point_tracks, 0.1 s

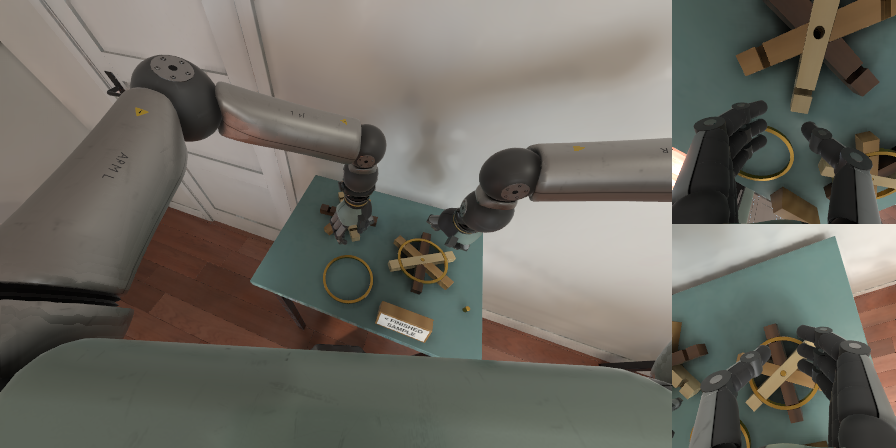R 300 21 610, 18 19 96, 84 48 -25, 30, tips 0 -25 145, 23 23 146, 0 23 147, -23 23 147. L 45 24 670, -3 56 83, 95 -24 19, 40, tips 0 30 145, 23 -28 147, 0 -28 147, -23 -28 147. Base. Camera 636, 0 -57 -82
0: (461.0, 222.2, 0.495)
1: (436.4, 226.3, 0.617)
2: (454.1, 235.4, 0.604)
3: (0.000, -0.025, 0.145)
4: (0.023, 0.023, 0.146)
5: (0.000, 0.023, 0.147)
6: (-0.023, 0.023, 0.147)
10: (354.1, 206.1, 0.570)
11: (359.5, 228.5, 0.675)
12: (340.8, 233.4, 0.664)
13: (0.000, 0.030, 0.145)
14: (0.023, -0.028, 0.147)
15: (0.000, -0.028, 0.147)
16: (-0.023, -0.028, 0.147)
base: (0.000, 0.000, 0.000)

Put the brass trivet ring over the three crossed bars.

0: (448.7, 222.1, 0.499)
1: (426.1, 229.8, 0.620)
2: (444.8, 236.4, 0.607)
10: (352.8, 209.9, 0.565)
11: (358.3, 231.8, 0.670)
12: (339.5, 237.2, 0.658)
13: (0.000, 0.029, 0.145)
